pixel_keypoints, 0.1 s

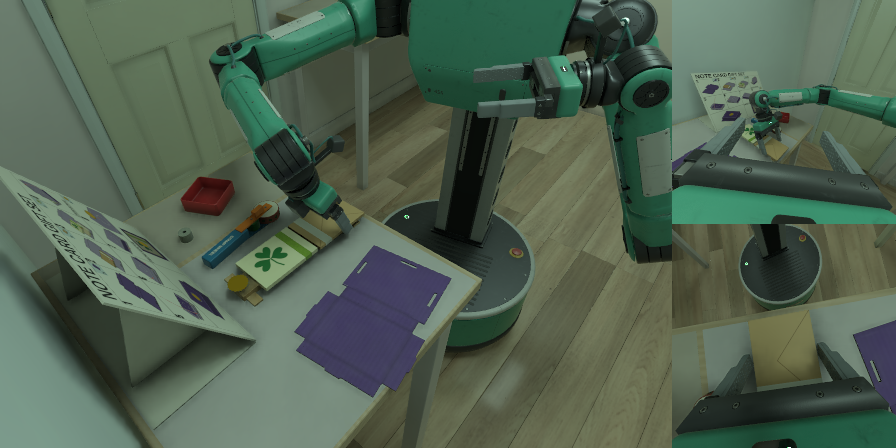R -18 -17 852, 33 44 84, 73 45 -52, 96. L 224 -201 639, -97 0 25, 19 -66 73, 110. Base. Camera 598, -5 -73 -68

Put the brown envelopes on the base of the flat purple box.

R467441500471469498510504502 B500500500
